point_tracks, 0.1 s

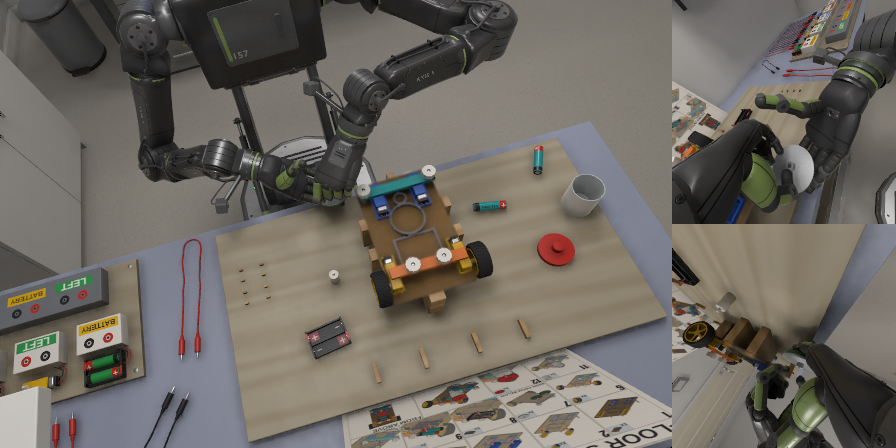R -21 -80 911, 84 -2 -55, 50 42 76, 96, tips 15 -26 115, 21 120 115, 4 120 117, -12 121 113, -28 117 92. L -11 -72 947, -1 40 92, 47 -81 35, 13, tips 17 -27 107, 17 -66 108, 6 -43 71, -10 -42 61, -22 -40 55. Base. Camera 1712, -11 -45 -89
0: (277.2, 186.0, 0.977)
1: (308.0, 167.2, 0.868)
2: (338.9, 195.8, 0.955)
3: (0.015, -0.026, 0.115)
4: (0.021, 0.120, 0.115)
5: (0.004, 0.120, 0.117)
6: (-0.012, 0.121, 0.113)
7: (-0.028, 0.117, 0.092)
10: (329.4, 156.7, 0.837)
11: (333.6, 181.4, 0.953)
12: (325.9, 194.0, 0.942)
13: (0.017, -0.027, 0.107)
14: (0.017, -0.066, 0.108)
15: (0.006, -0.043, 0.071)
16: (-0.010, -0.042, 0.061)
17: (-0.022, -0.040, 0.055)
base: (0.000, 0.000, 0.000)

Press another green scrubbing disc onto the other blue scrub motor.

0: (277.2, 186.0, 0.977)
1: (308.1, 167.3, 0.868)
2: (338.8, 195.9, 0.956)
5: (0.004, 0.121, 0.117)
10: (328.1, 151.0, 0.821)
11: (332.4, 177.0, 0.937)
12: (324.9, 189.3, 0.926)
13: (0.017, -0.028, 0.107)
15: (0.006, -0.044, 0.074)
16: (-0.010, -0.039, 0.064)
17: (-0.021, -0.040, 0.058)
